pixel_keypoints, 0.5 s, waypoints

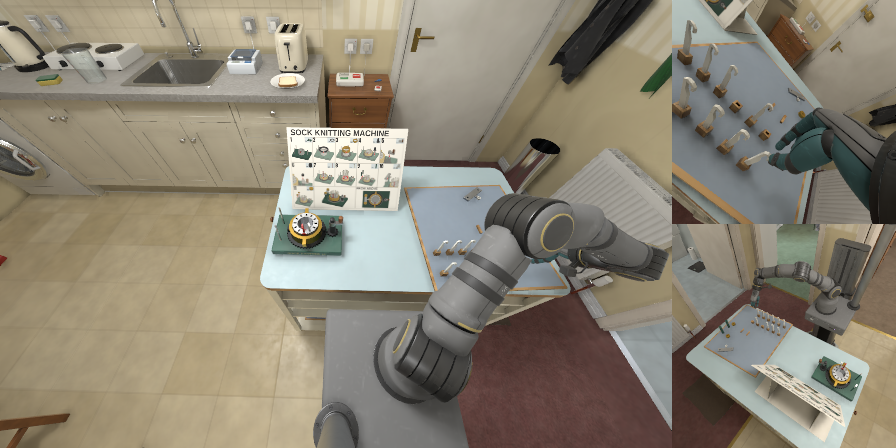R 573 97 653, 0 58 81, -4 -81 58, 2, tips 12 29 105, 13 50 106, 5 36 62. Base. Camera 698, 0 -59 -81

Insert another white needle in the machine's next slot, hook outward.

R721521529691560521686546529t500498500i499502500m500500500 B500500500
